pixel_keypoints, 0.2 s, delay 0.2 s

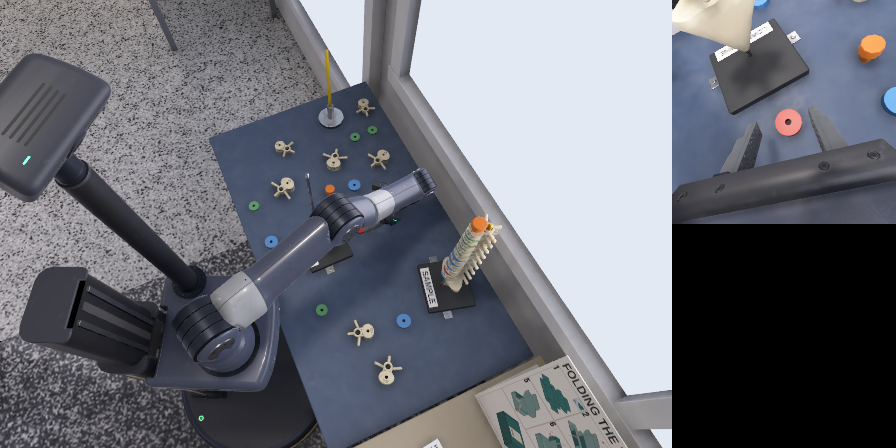R 91 -15 1359, -64 43 64, -17 -89 42, 60. Base. Camera 1287, -3 -42 -91

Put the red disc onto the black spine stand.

R550474525526516524521483524 B500500500
